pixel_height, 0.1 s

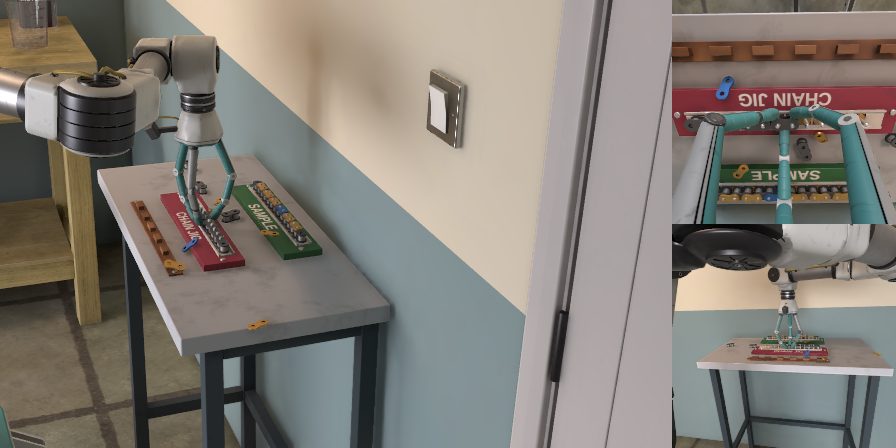R -222 726 1671, 0 100 0, 16 0 99, 20, tips 0 -14 199, 13 7 200, -17 10 200. Base. Camera 756, 1 40 92, 100 -3 0

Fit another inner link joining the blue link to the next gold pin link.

R201215029500500500504t500499500i502502499m498501499
